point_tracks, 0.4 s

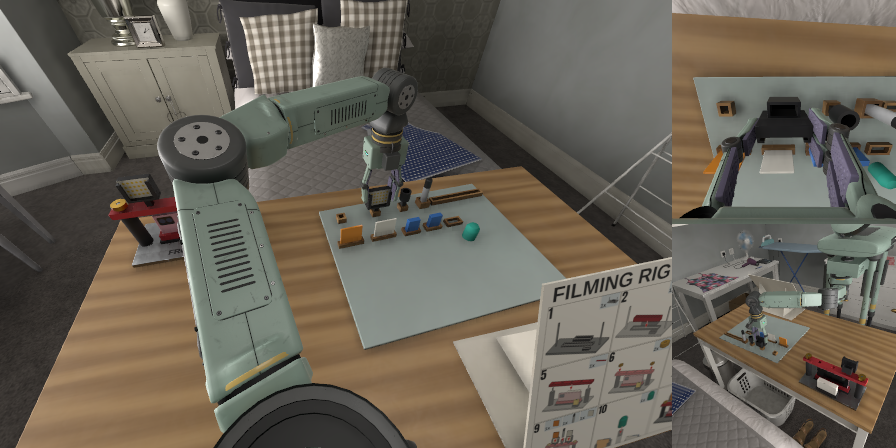R 108 -77 699, 1 70 72, 97 -18 17, 59. Base. Head -12 46. Camera 531, 0 -70 -72
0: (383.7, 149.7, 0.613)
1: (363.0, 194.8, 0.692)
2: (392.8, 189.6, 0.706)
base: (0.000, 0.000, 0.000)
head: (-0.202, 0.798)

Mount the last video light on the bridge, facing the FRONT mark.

0: (371.2, 127.7, 0.570)
1: (352.7, 178.1, 0.650)
2: (380.7, 173.5, 0.662)
